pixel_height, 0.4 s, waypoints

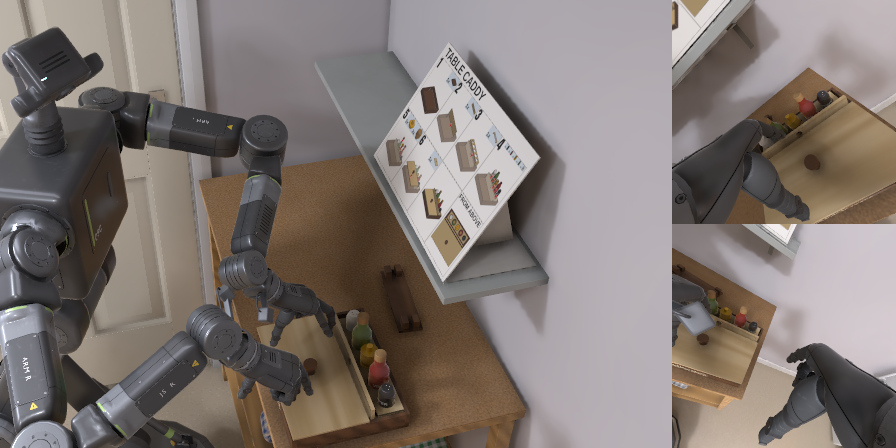R -79 1219 993, -6 100 8, 99 5 11, 72, tips 15 -12 123, 16 105 124, 7 44 74, -10 40 66, -21 39 60. L -41 1324 1227, 3 100 1, -96 3 -29, 96, tips 15 13 123, 24 -102 126, 6 -106 125, -10 -40 66, -22 -39 60. Base. Camera 1468, 1 64 77, 100 -2 0

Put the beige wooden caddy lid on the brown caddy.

R275391249500500500499t500500500i500500500m500500500r500500500l500500499 L267288213500513503499t500500501i500497499m500500500r500500500l500500500 B500500500
